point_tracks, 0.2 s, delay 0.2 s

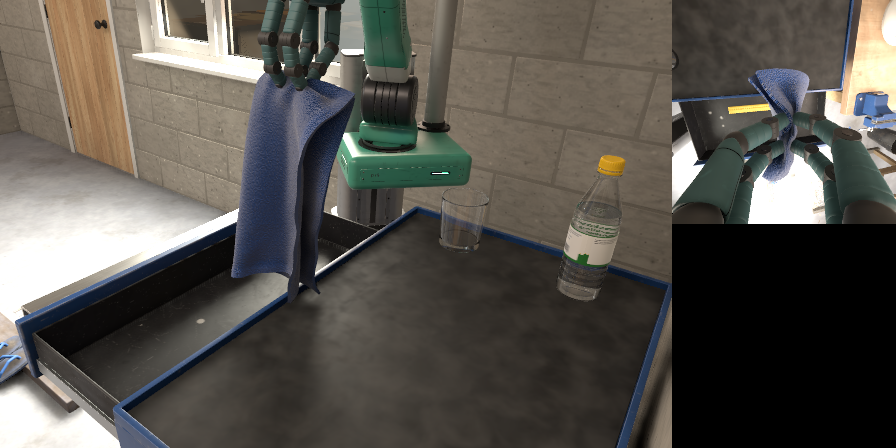R -46 -183 649, -12 95 29, -59 16 -79, 1, tips 18 0 146, 18 17 147, -18 13 147, -18 -5 147. Camera 572, 2 -89 -45
0: (308.3, -27.4, 0.615)
1: (303.7, 77.5, 0.657)
2: (292.5, 76.4, 0.640)
3: (0.018, 0.000, 0.146)
4: (0.018, 0.017, 0.147)
5: (-0.018, 0.013, 0.147)
6: (-0.018, -0.005, 0.147)

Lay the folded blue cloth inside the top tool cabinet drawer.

0: (234.1, -21.1, 0.639)
1: (229.9, 79.3, 0.680)
2: (218.2, 77.9, 0.664)
3: (0.018, 0.027, 0.126)
4: (0.018, -0.026, 0.119)
5: (-0.018, -0.029, 0.118)
6: (-0.018, 0.035, 0.116)
